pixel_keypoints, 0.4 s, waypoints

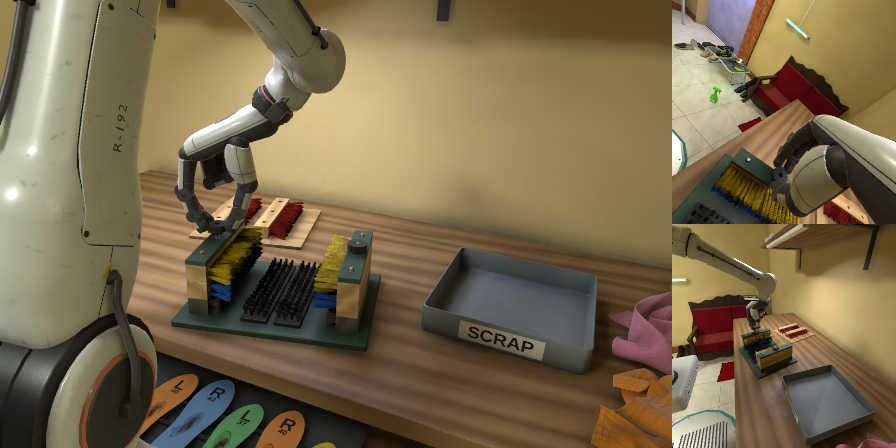R -191 -7 861, -7 92 39, -98 -13 12, 23, tips 22 43 176, 34 87 178, 9 87 178, -14 60 80, -31 59 73. Base. Camera 461, 4 -93 -38

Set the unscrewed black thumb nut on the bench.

R362354509372465510355461508t501513497i499492498m500493497r499502499l501500500
